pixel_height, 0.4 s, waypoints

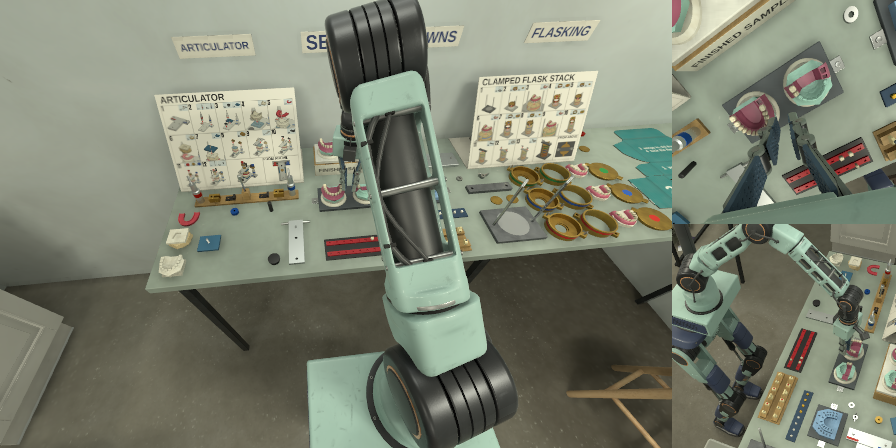R 41 584 611, -1 100 1, 98 1 -17, 16. Base. Camera 674, 0 79 61, 100 0 0

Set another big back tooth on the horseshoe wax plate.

R369205085499580500500 B500500500
